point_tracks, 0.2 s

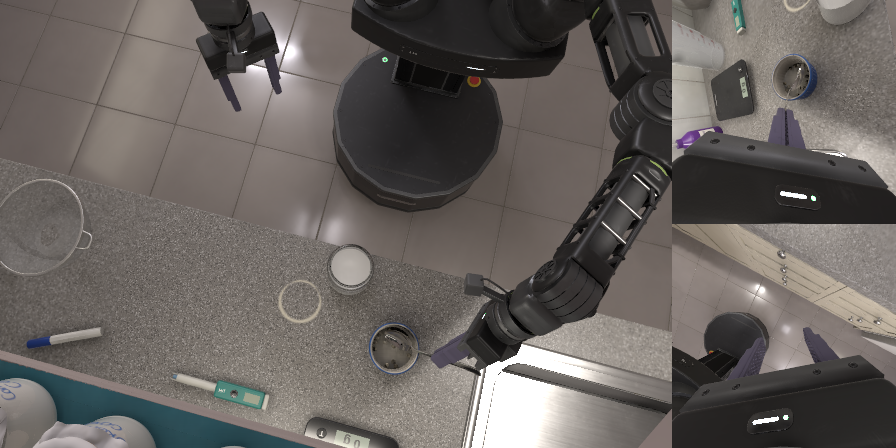R -141 -227 880, 7 37 93, -90 42 -10, 66. L 177 222 842, -47 52 71, 55 -45 70, 2. Camera 968, 0 -22 -98
0: (237.3, 44.6, 0.769)
1: (276.9, 83.1, 0.885)
2: (231.8, 102.4, 0.876)
10: (490.4, 329.3, 0.756)
11: (443.6, 352.1, 0.849)
12: (438.4, 360.4, 0.834)

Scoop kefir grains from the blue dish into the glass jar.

0: (237.2, 44.4, 0.769)
1: (276.8, 83.0, 0.885)
2: (231.7, 102.3, 0.876)
10: (488.0, 329.4, 0.766)
11: (441.7, 352.2, 0.859)
12: (436.9, 359.8, 0.845)
